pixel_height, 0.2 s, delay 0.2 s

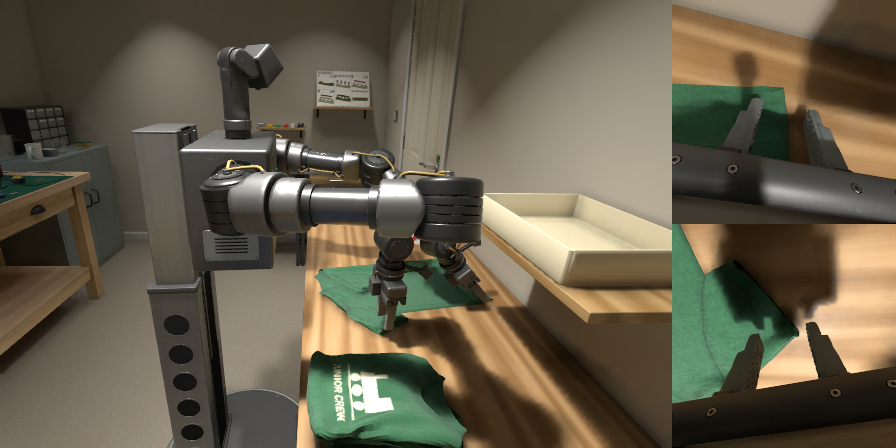R 133 521 770, -1 100 5, 21 5 -98, 46. L 425 533 920, 69 72 4, 5 0 -100, 45. Base. Camera 566, 1 34 94, 100 -2 0

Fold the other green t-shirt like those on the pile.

R384318041 L480292030500500500500 B500500500
